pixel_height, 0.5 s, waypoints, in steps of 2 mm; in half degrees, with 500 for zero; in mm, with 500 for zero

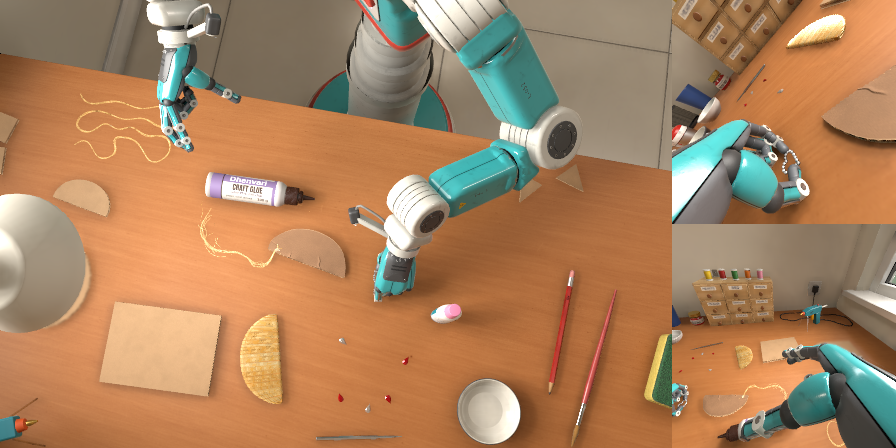R -144 733 275, 57 65 -50, -70 8 -71, 63, tips 10 -8 81, 16 69 82, 4 70 83, -7 26 44, -14 25 40. L 60 953 121, -16 99 3, 12 -1 99, 8, tips 11 -17 71, 12 -40 72, 4 -29 47, -7 -26 42, -14 -26 38. Camera 1701, 0 98 21, 100 0 0

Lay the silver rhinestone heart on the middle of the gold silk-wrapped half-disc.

R210121484t500500500i500500500m499500500r500500500l500500501 L372279390499494500492t500497500i500503499m500500497r500500497l501500497
